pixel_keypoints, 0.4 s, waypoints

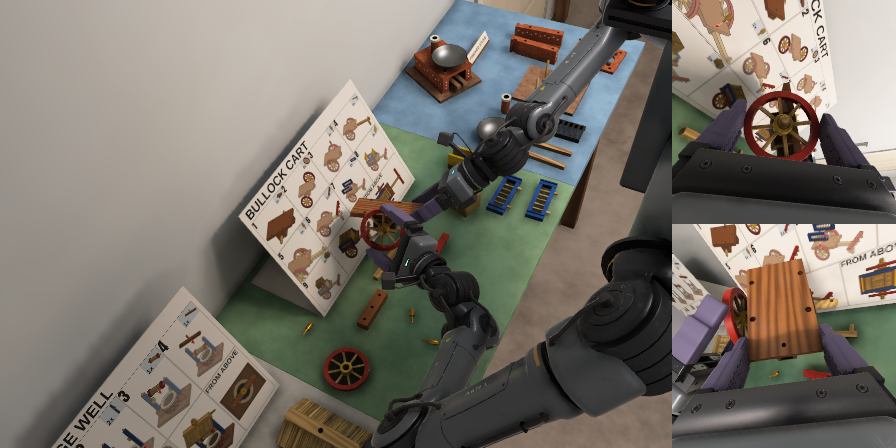R 163 -26 1361, -75 52 42, 24 -38 89, 84. L 89 15 1319, -56 -50 66, 25 -86 -44, 89. Base. Camera 1234, -12 -60 -79

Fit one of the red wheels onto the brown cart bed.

R628431499576492502583467496 L584557503551476505538540501 B500500500
